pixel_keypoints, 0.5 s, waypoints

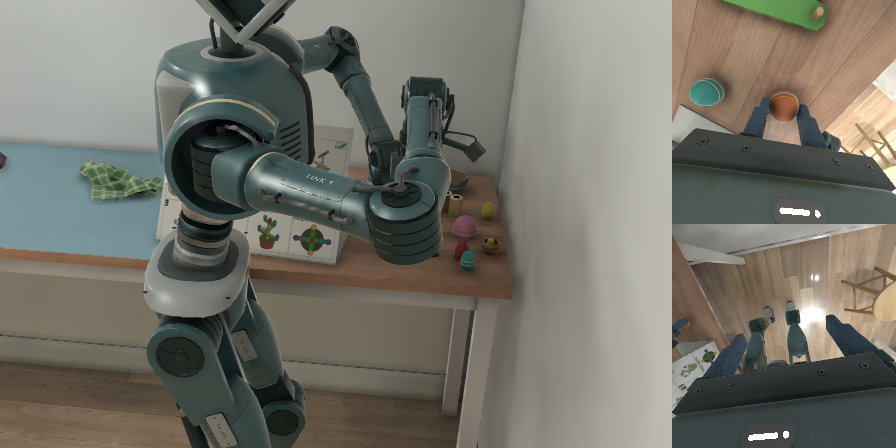R 129 -6 1310, -3 89 46, -3 46 -89, 110. L 117 40 1797, 3 88 48, 24 46 -86, 38. Base. Camera 1708, 3 -88 -47

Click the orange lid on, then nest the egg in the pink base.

R584392500576467500580522500 L572414487576496489568481486 B500500500
